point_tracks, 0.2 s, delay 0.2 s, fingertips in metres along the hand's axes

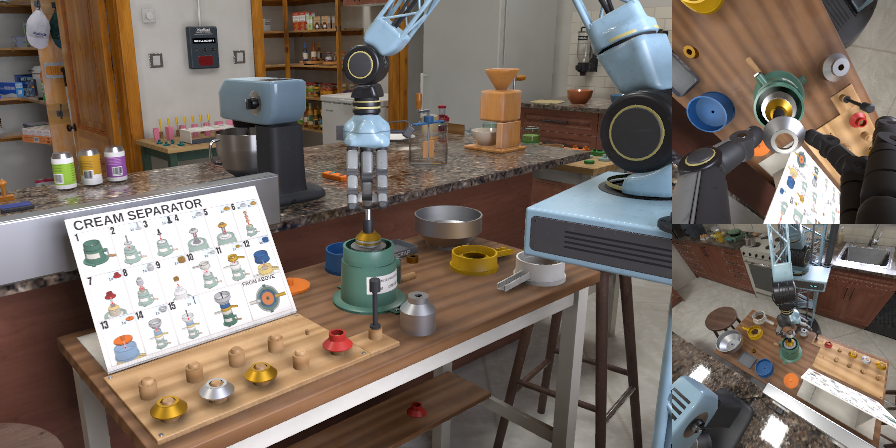R 68 -65 1400, 1 97 25, -4 25 -97, 54, tips 0 -40 176, 30 118 163, 0 38 178, -30 113 166. Base. Camera 573, -3 -96 -28
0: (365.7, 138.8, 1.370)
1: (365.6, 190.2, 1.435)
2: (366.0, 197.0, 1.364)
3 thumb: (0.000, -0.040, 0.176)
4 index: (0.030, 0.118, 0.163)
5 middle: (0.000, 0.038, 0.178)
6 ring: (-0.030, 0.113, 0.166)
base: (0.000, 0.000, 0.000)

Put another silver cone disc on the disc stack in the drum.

0: (366.6, 145.4, 1.380)
1: (366.7, 196.6, 1.439)
2: (367.0, 202.4, 1.381)
3 thumb: (0.000, -0.037, 0.175)
4 index: (0.030, 0.119, 0.162)
5 middle: (0.000, 0.034, 0.178)
6 ring: (-0.030, 0.114, 0.166)
